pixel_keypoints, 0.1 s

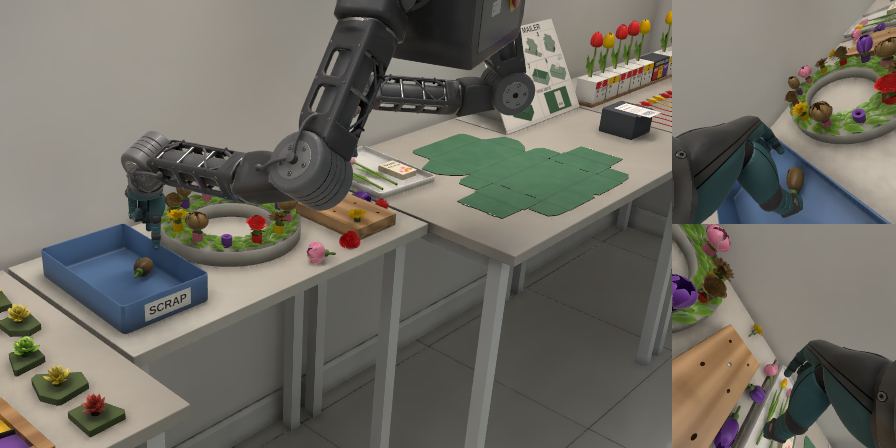R 9 -179 2074, 30 64 70, -72 -33 61, 47, tips 15 4 125, 15 89 125, 6 44 75, -10 41 66. L -353 18 1719, -4 91 42, 35 41 -84, 43, tips 15 -7 124, 15 -86 125, 6 -44 74, -10 -40 66. Base. Camera 866, 4 -90 -43

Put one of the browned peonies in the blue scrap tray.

R487327500t500500500i500500500m500500500r500500500 L331404517335498518332480516t500500500m500500500r500500499 B500500500
